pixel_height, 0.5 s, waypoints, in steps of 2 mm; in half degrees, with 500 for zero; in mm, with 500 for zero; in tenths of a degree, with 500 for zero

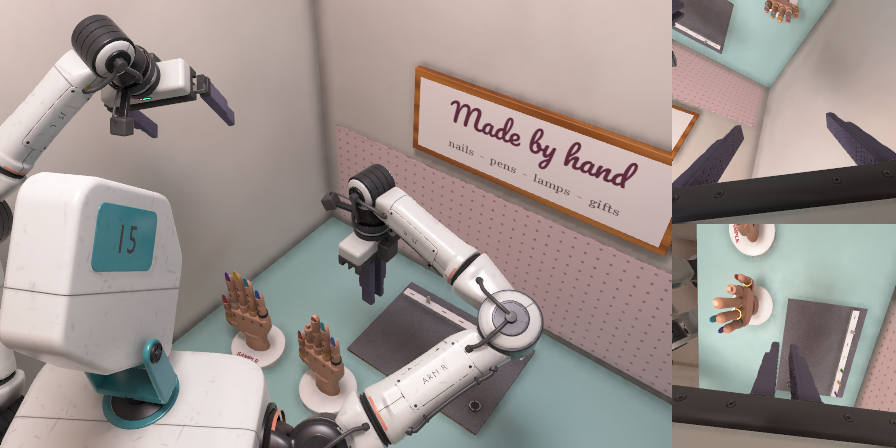R 18 875 749, -1 100 0, 66 1 75, 16. L -280 551 862, 15 82 55, -99 15 4, 128. Base. Camera 1930, -4 68 73, 100 6 0

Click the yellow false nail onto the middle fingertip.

R454306478500499499500 L189122690 B500500500
